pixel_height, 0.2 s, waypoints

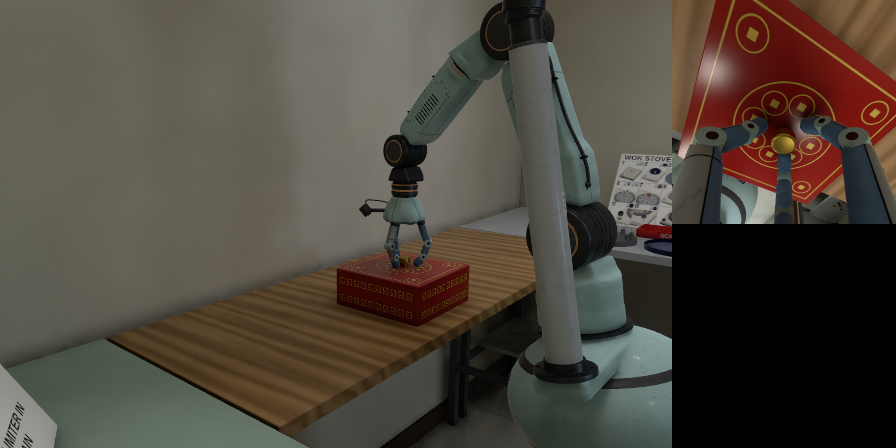R 155 345 1273, 0 100 -2, 65 1 76, 44, tips 0 -30 147, 26 15 147, -26 15 147. Base. Camera 447, 0 20 98, 100 0 0

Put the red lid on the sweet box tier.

R403256110t500499500i501501500m500500500 B500500500
